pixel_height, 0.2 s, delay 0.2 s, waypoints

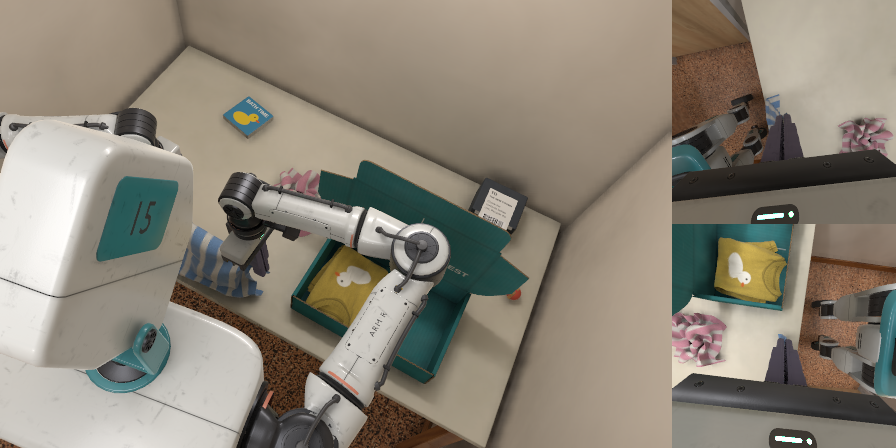R -46 1001 425, 11 99 -6, -49 0 -87, 2. L -256 986 543, -1 100 0, 48 1 87, 3. Base. Camera 1179, 9 88 47, 99 -11 0

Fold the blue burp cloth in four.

R270265110504500506499 L178210123500501500502 B500500500
